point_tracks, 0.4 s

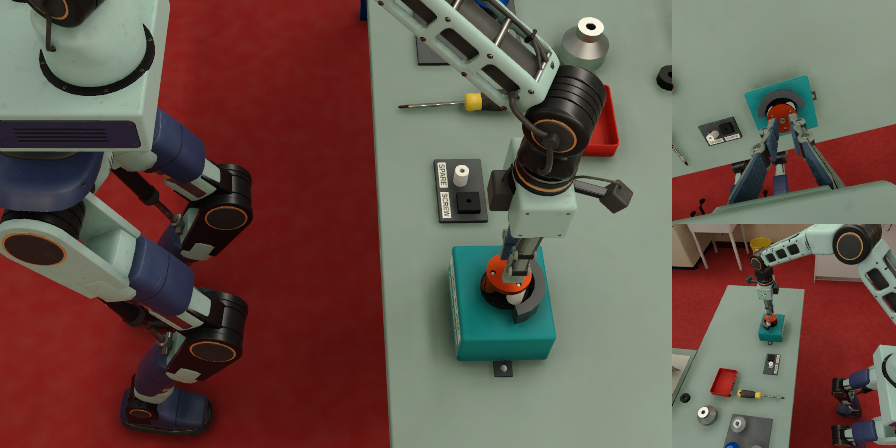R 216 43 1141, -1 54 84, 1 84 -54, 20. Base. Camera 1891, 1 -54 -84
0: (531.6, 203.2, 1.040)
1: (511.0, 244.3, 1.152)
2: (514.6, 272.7, 1.130)
base: (0.000, 0.000, 0.000)

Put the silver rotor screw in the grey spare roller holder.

0: (530.6, 207.0, 1.052)
1: (510.2, 247.3, 1.164)
2: (513.8, 275.5, 1.142)
